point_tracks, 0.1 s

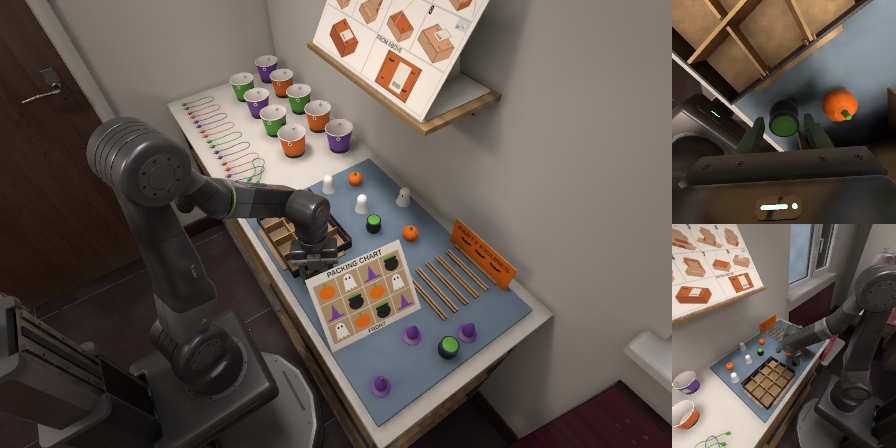R -47 139 952, 5 75 65, 100 -6 -1, 56. Base. Camera 883, -4 -63 -78
0: (312.6, 243.7, 0.873)
1: (302.0, 278.0, 0.952)
2: (331.4, 276.2, 0.952)
base: (0.000, 0.000, 0.000)

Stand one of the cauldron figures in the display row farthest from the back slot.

0: (312.6, 243.8, 0.873)
1: (305.7, 277.8, 0.952)
2: (327.8, 276.5, 0.952)
